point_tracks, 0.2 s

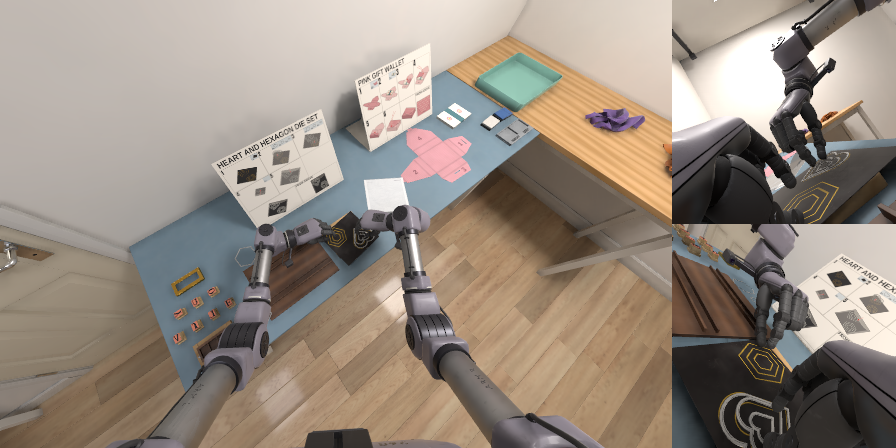R 104 34 856, -20 37 91, -93 -37 -5, 9, tips 15 29 124, 22 64 125, 5 43 74, -11 40 66, -27 37 60. L -24 45 847, 65 12 75, -67 57 48, 9, tips 15 -29 124, 22 -63 126, 5 -43 74, -11 -40 66, -27 -37 59. Base. Head -3 66. Camera 831, 0 -41 -91
0: (373.2, 219.9, 0.747)
1: (365.7, 233.2, 0.857)
2: (358.6, 230.4, 0.855)
3: (0.015, 0.029, 0.124)
4: (0.022, 0.064, 0.125)
5: (0.005, 0.043, 0.074)
6: (-0.011, 0.040, 0.066)
7: (-0.027, 0.037, 0.060)
10: (305.0, 232.1, 0.757)
11: (326.2, 237.1, 0.854)
12: (331.3, 232.9, 0.840)
13: (0.015, -0.029, 0.124)
14: (0.022, -0.063, 0.126)
15: (0.005, -0.043, 0.074)
16: (-0.011, -0.040, 0.066)
17: (-0.027, -0.037, 0.059)
base: (0.000, 0.000, 0.000)
head: (-0.052, 1.150)

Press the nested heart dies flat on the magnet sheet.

0: (373.1, 220.3, 0.750)
1: (365.7, 233.6, 0.860)
2: (358.4, 230.7, 0.858)
3: (0.015, 0.028, 0.124)
4: (0.022, 0.064, 0.126)
6: (-0.011, 0.039, 0.066)
10: (305.0, 232.7, 0.759)
11: (325.5, 238.2, 0.858)
12: (332.0, 232.8, 0.840)
13: (0.013, -0.020, 0.125)
14: (0.022, -0.064, 0.126)
16: (-0.012, -0.040, 0.066)
17: (-0.027, -0.038, 0.059)
head: (-0.054, 1.150)
